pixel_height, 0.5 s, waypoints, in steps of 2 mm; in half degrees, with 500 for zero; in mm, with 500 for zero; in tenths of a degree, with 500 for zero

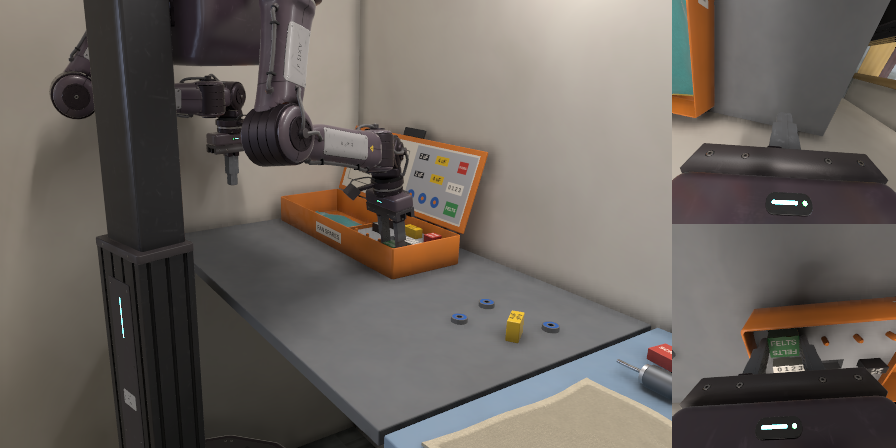R 127 417 1248, 13 99 8, -52 0 85, 41. L -258 326 1478, 0 100 0, -76 0 -65, 0. Base. Camera 1278, 0 29 96, 100 -1 0

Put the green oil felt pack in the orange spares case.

R392245429500500500497 L231179476500500500503 B500500500
